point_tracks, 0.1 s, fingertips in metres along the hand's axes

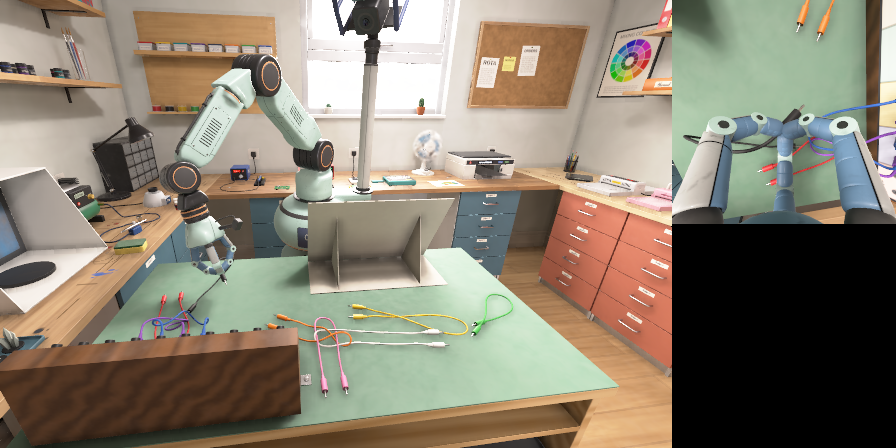R -294 124 773, 25 91 33, -53 41 -74, 2, tips 0 -10 133, 6 3 130, -8 6 133. Base. Camera 1339, 1 -93 -38
0: (201.7, 229.1, 0.733)
1: (223.6, 269.3, 0.781)
2: (216.6, 273.8, 0.765)
3 thumb: (0.000, -0.010, 0.133)
4 index: (0.006, 0.003, 0.130)
5 middle: (-0.008, 0.006, 0.133)
base: (0.000, 0.000, 0.000)

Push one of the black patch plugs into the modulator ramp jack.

0: (208.4, 231.2, 0.677)
1: (225.1, 274.8, 0.729)
2: (217.0, 278.3, 0.718)
3 thumb: (0.000, -0.005, 0.130)
4 index: (0.004, 0.002, 0.128)
5 middle: (-0.002, 0.001, 0.128)
